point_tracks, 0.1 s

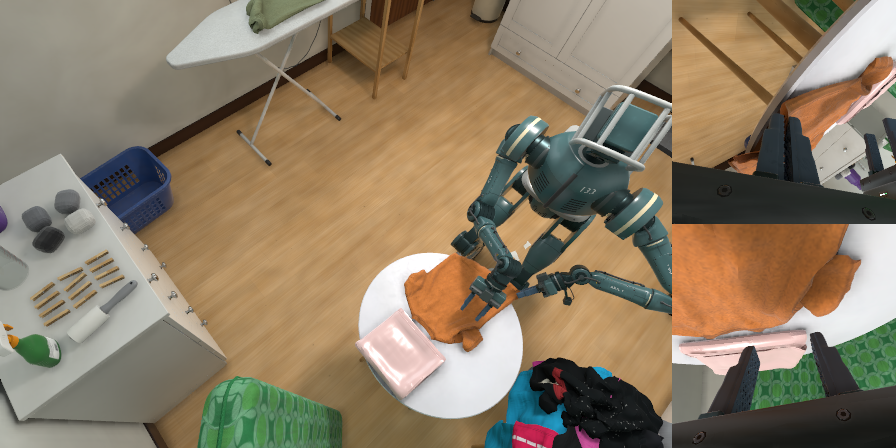R 470 307 1351, -46 80 39, 77 58 -27, 48. L 693 264 1454, -79 41 45, -43 14 -89, 3. Base. Camera 2134, 2 -47 -88
0: (491.2, 285.8, 1.303)
1: (461.6, 304.8, 1.360)
2: (478.5, 317.4, 1.341)
10: (552.9, 282.3, 1.400)
11: (519.5, 294.3, 1.444)
12: (519.6, 292.4, 1.464)
base: (0.000, 0.000, 0.000)

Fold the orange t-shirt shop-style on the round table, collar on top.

0: (496.6, 298.5, 1.285)
1: (467.1, 317.5, 1.345)
2: (484.7, 329.8, 1.326)
10: (552.9, 282.3, 1.400)
11: (519.5, 294.4, 1.443)
12: (519.6, 292.4, 1.465)
